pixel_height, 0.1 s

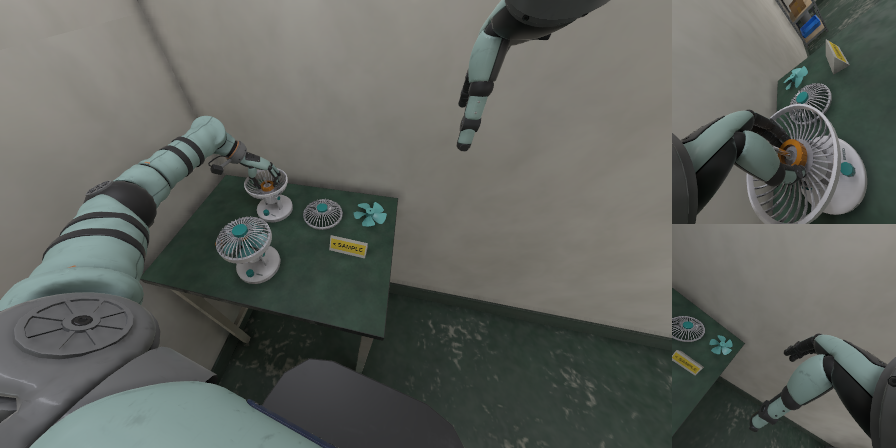R 141 128 254, 0 100 0, 37 0 93, 81, tips 13 -10 103, 18 89 104, 3 90 105. L -235 479 565, 0 100 0, -97 0 -23, 35, tips 14 -15 105, 18 -63 105, 3 -62 105. Base. Camera 595, -3 77 64, 100 4 0

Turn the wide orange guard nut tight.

R466116467 L267184114500506500485t500481496i500512497m500505499 B500500500
